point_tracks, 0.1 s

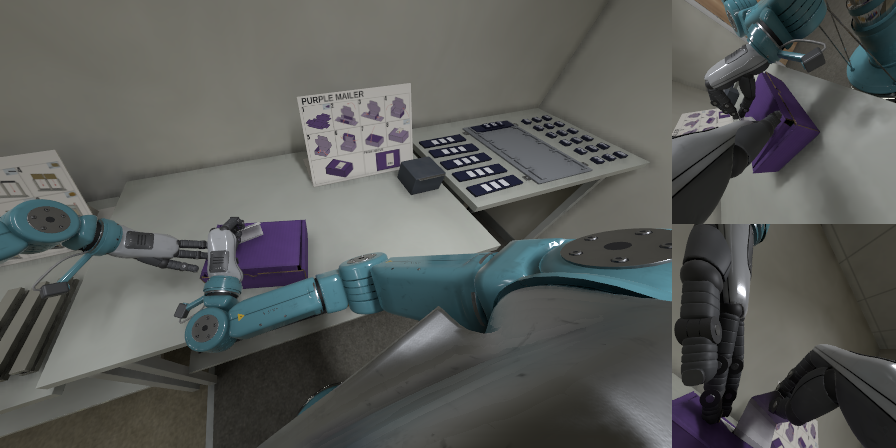R -233 13 525, -3 -38 93, -2 -93 -38, 0, tips 15 36 124, 20 46 124, 4 51 125. L -383 86 527, -24 41 88, -94 12 -31, 28, tips 55 -104 74, 26 -141 100, 4 -153 102. Base. Head -33 50. Camera 559, 0 -64 -77
0: (211.5, 254.6, 0.414)
1: (236.6, 232.5, 0.529)
2: (235.0, 224.7, 0.522)
3: (0.015, 0.036, 0.124)
4: (0.020, 0.046, 0.124)
5: (0.004, 0.051, 0.125)
10: (147.0, 242.6, 0.422)
11: (160.1, 261.4, 0.520)
12: (184.2, 258.0, 0.535)
13: (0.055, -0.104, 0.074)
14: (0.026, -0.141, 0.100)
15: (0.004, -0.153, 0.102)
base: (0.000, 0.000, 0.000)
head: (-0.576, 0.872)

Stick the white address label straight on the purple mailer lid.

0: (212.1, 253.9, 0.416)
1: (237.0, 232.1, 0.531)
2: (235.4, 224.3, 0.524)
3: (0.017, 0.051, 0.119)
4: (0.020, 0.041, 0.122)
5: (0.004, 0.046, 0.123)
10: (149.5, 245.2, 0.429)
11: (162.0, 263.4, 0.526)
12: (185.6, 259.9, 0.542)
13: (0.056, -0.104, 0.075)
14: (0.027, -0.144, 0.096)
